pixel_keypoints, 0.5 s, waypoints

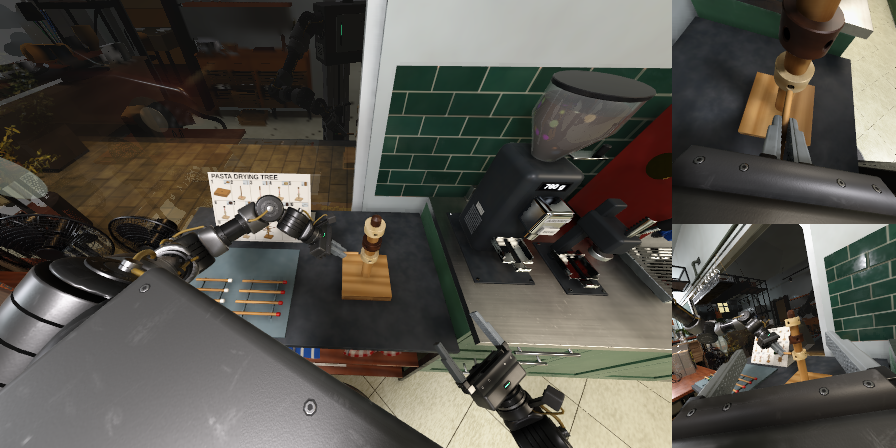R 267 234 484, -52 -78 36, 85 -40 35, 110. L 21 97 762, 71 48 52, -3 75 -66, 9. Base. Camera 1610, 0 -66 -75

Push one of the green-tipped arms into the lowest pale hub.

R665746500 L485518502510545506510539497 B500500500
